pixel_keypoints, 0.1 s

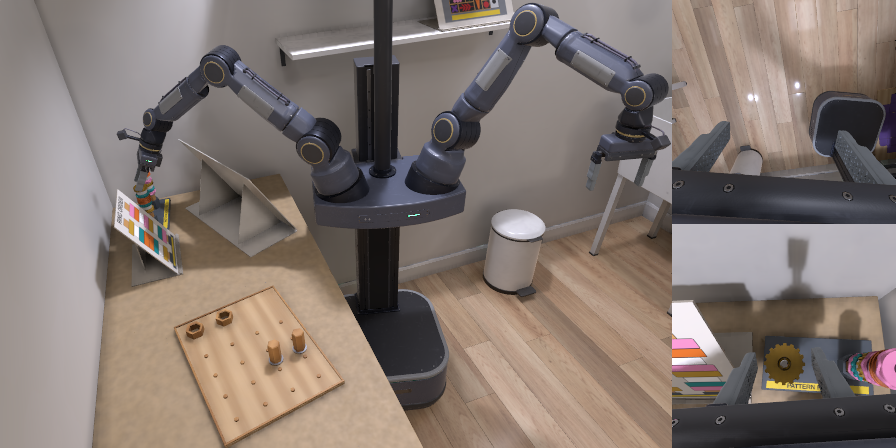R -645 -135 1558, -42 84 36, -38 -52 77, 56. L 674 -101 1150, 5 82 57, -100 9 -4, 110. Base. Camera 1730, -5 -82 -57

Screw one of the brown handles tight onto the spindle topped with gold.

R314385489305441492304429485 L791368500750440500802433500 B500500500
